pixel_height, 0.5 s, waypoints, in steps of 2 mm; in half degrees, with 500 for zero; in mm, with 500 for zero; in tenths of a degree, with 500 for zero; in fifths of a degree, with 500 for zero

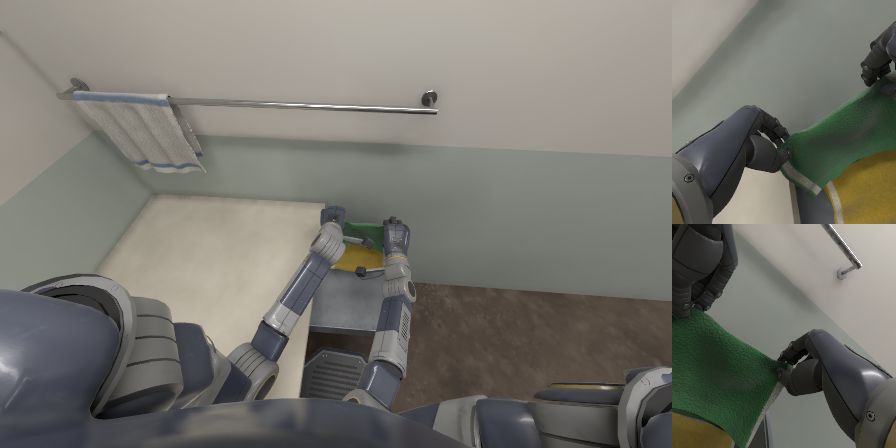R 171 627 427, 7 66 75, 6 -75 65, 4, tips 17 45 121, 21 64 127, 4 63 127, -13 56 123, -27 55 109. L 11 625 444, 3 93 36, -9 36 -93, 5, tips 17 -42 122, 21 -62 126, 3 -60 127, -13 -52 122, -27 -54 110. Base. Head 9 54. Camera 1526, 0 81 58, 100 0 0

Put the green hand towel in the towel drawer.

R381241408512500499496t502520490i499479492m501488494r500498498l500500500 L338237408514499498495t502477489i499520492m502511495r500500500l500500500 B500500500
